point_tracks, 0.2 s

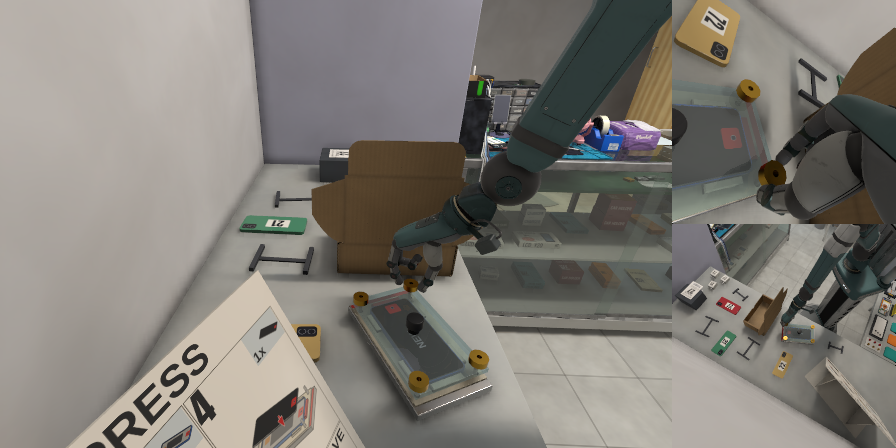R 130 100 646, -1 87 49, -90 -22 37, 13, tips 15 27 125, 15 68 125, 7 43 74. Base. Camera 452, 1 -87 -49
0: (418.1, 219.8, 0.588)
1: (419.6, 283.3, 0.640)
2: (400.7, 278.0, 0.653)
3: (0.015, 0.027, 0.125)
4: (0.015, 0.068, 0.125)
5: (0.007, 0.043, 0.074)
base: (0.000, 0.000, 0.000)

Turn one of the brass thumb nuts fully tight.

0: (418.1, 219.6, 0.588)
1: (418.2, 282.8, 0.641)
2: (402.0, 278.2, 0.652)
3: (0.015, 0.028, 0.125)
4: (0.016, 0.063, 0.125)
5: (0.007, 0.044, 0.074)
